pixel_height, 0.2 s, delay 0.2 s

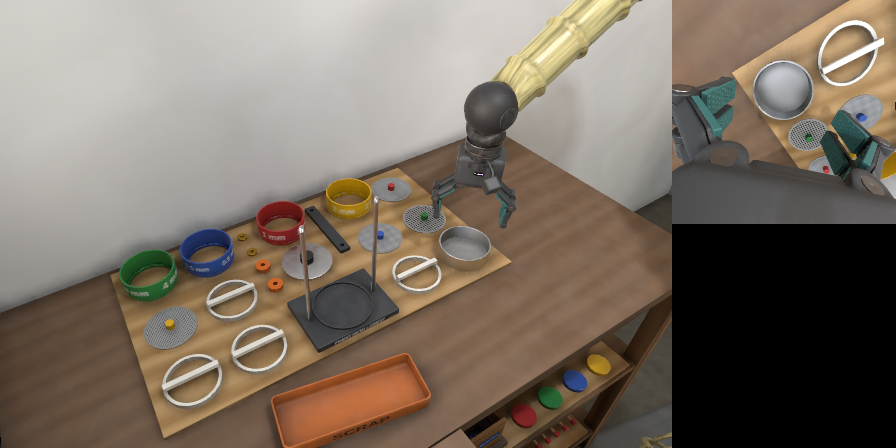R 244 637 754, -1 100 0, -97 -1 24, 112. Base. Camera 748, -2 65 76, 100 3 0

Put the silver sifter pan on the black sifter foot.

R468217106500500500501 B500500500
